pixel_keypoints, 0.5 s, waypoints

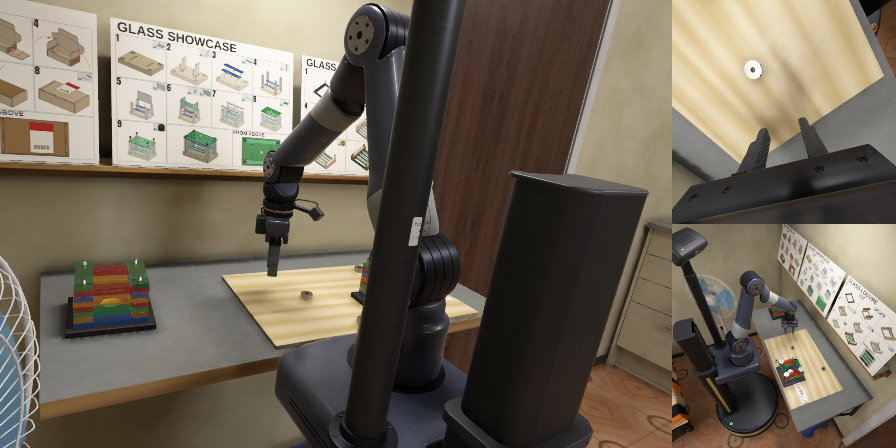R -142 94 1012, -14 95 26, 15 28 -95, 43. Base. Camera 463, 14 -96 -26

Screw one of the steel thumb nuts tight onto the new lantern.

R479511551466575544478591555 B500500500
